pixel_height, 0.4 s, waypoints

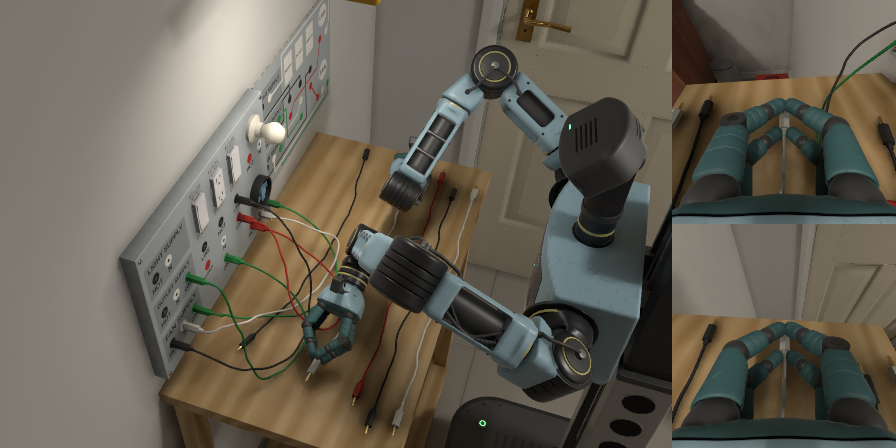R 184 1120 1294, 23 42 88, 97 0 -25, 0, tips 19 -5 131, 19 7 131, -19 10 132, -19 -8 131. L -26 1118 773, -41 41 -82, -89 0 45, 0, tips 19 7 130, 19 -5 130, -19 -9 131, -19 10 131. Base. Camera 1169, 0 71 70, 100 0 0

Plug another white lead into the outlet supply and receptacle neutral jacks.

R411157074498496501500t500504498i500494497m500491496r500508497 L332353063500500500500t500497499i500506497m500507497r500493497 B500500500
